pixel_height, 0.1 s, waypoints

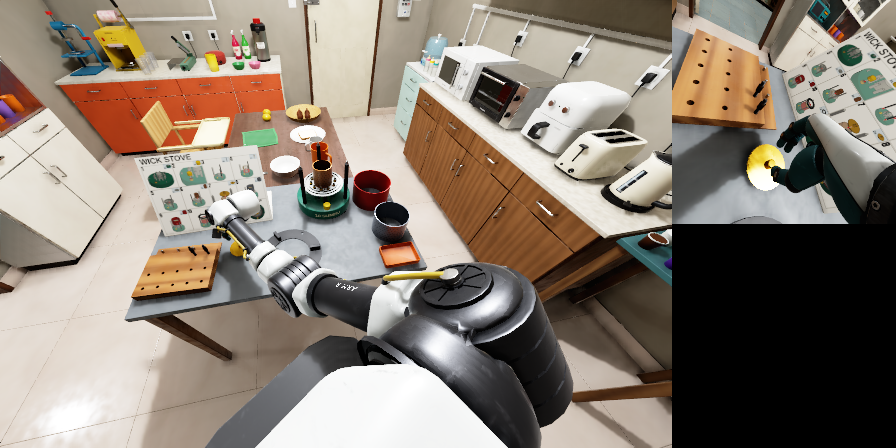R -359 640 485, 0 100 0, -91 0 41, 28, tips 15 25 124, 23 69 126, 6 69 125, -10 40 66, -21 39 60. Base. Head -41 49. Camera 713, 0 76 65, 100 -1 0

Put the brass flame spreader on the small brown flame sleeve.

R234237073500500500501t500501500i500499500m500499500r500500500l500500499 B500500500 E504499
